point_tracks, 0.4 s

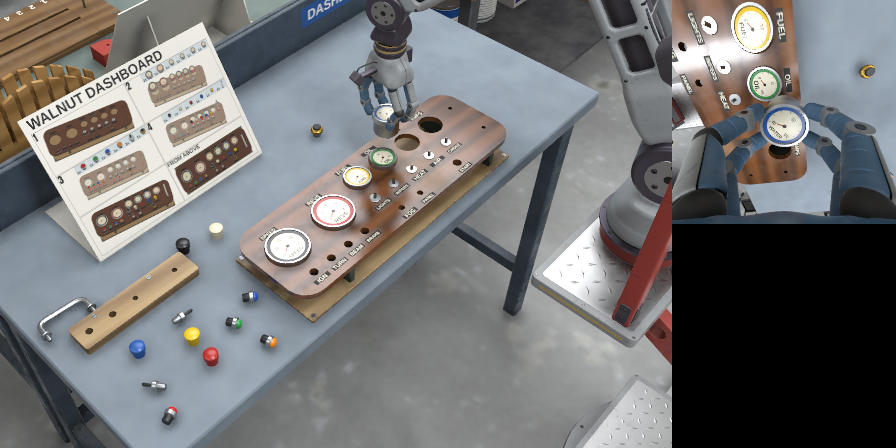R 102 -221 1587, 1 67 74, -63 -57 52, 42, tips 19 -28 146, 18 30 146, -18 29 146, -18 -28 146. Base. Camera 1184, 0 -67 -74
0: (388.5, 62.4, 1.498)
1: (396.7, 119.6, 1.571)
2: (375.9, 104.0, 1.603)
3: (0.019, -0.028, 0.146)
4: (0.018, 0.030, 0.146)
5: (-0.018, 0.029, 0.146)
6: (-0.018, -0.028, 0.146)
base: (0.000, 0.000, 0.000)

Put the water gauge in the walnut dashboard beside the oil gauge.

0: (409.6, 67.6, 1.517)
1: (409.4, 123.8, 1.590)
2: (403.4, 108.9, 1.621)
3: (0.019, -0.011, 0.141)
4: (0.018, 0.005, 0.139)
5: (-0.018, 0.004, 0.139)
6: (-0.018, -0.004, 0.139)
